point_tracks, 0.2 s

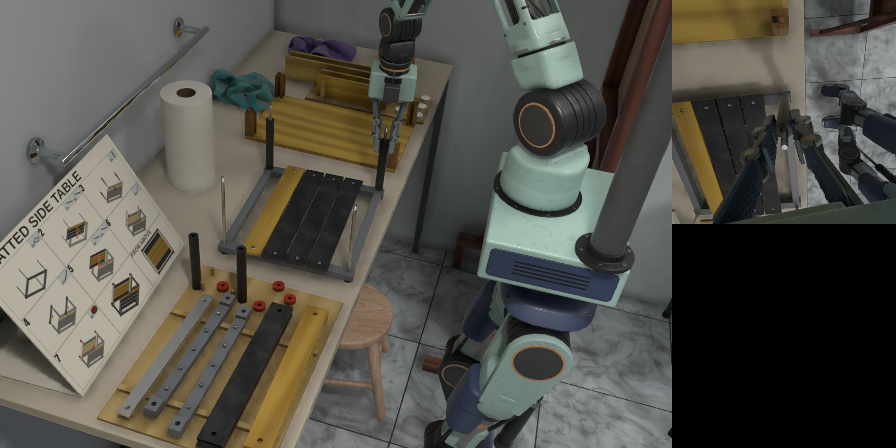R 107 -180 1655, -7 78 62, 99 12 -3, 18. Camera 1049, 7 -77 -63
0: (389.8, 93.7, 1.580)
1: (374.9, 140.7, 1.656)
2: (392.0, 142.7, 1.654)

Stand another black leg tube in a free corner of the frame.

0: (389.6, 95.4, 1.583)
1: (376.0, 142.4, 1.658)
2: (390.5, 144.0, 1.657)
